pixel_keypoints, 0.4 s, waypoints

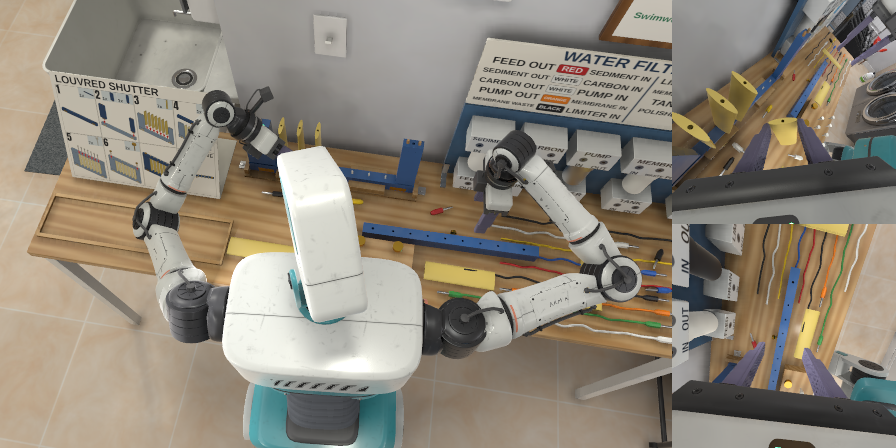R 330 -25 1248, 0 42 91, -10 90 -42, 70. L -70 -135 1296, 67 41 62, 46 42 -78, 49. Base. Camera 2106, 0 -42 -91

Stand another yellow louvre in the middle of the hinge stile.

R656444500 L445362485483415494481389480 B500500500
